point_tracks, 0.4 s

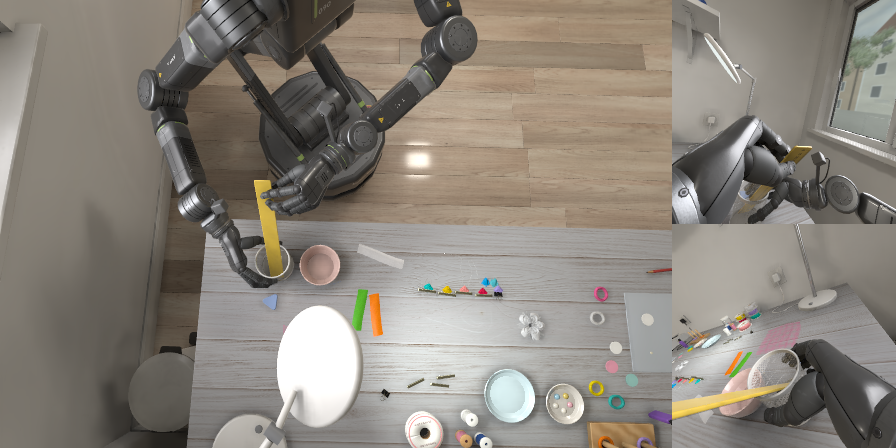R -149 91 995, 86 20 47, -12 97 -20, 75, tips 15 3 125, 21 92 125, 4 94 125, -12 91 122, -28 90 109. L -137 -58 849, -90 30 31, 1 -71 71, 2, tips 17 -36 125, 23 -51 126, 4 -54 125, -12 -54 121, -27 -50 109. Camera 1056, 0 -21 -98
0: (224.1, 252.4, 0.938)
1: (276.0, 241.5, 1.004)
2: (270.2, 280.5, 0.985)
3: (0.015, 0.003, 0.125)
4: (0.021, 0.092, 0.125)
5: (0.004, 0.094, 0.125)
6: (-0.012, 0.091, 0.122)
7: (-0.028, 0.090, 0.109)
10: (320.0, 175.1, 0.812)
11: (268.9, 191.4, 0.857)
12: (267.6, 198.3, 0.842)
13: (0.017, -0.036, 0.125)
14: (0.023, -0.051, 0.126)
15: (0.004, -0.054, 0.125)
16: (-0.012, -0.054, 0.121)
17: (-0.027, -0.050, 0.109)

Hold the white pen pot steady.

0: (224.1, 252.5, 0.939)
1: (275.6, 244.6, 1.003)
2: (270.7, 277.4, 0.987)
3: (0.016, 0.013, 0.126)
4: (0.021, 0.087, 0.126)
5: (0.004, 0.092, 0.126)
6: (-0.012, 0.090, 0.122)
7: (-0.028, 0.091, 0.109)
10: (320.1, 175.3, 0.812)
11: (269.6, 187.9, 0.865)
12: (267.0, 202.3, 0.834)
13: (0.016, -0.025, 0.124)
14: (0.024, -0.069, 0.124)
15: (0.004, -0.065, 0.125)
16: (-0.012, -0.065, 0.121)
17: (-0.027, -0.069, 0.109)
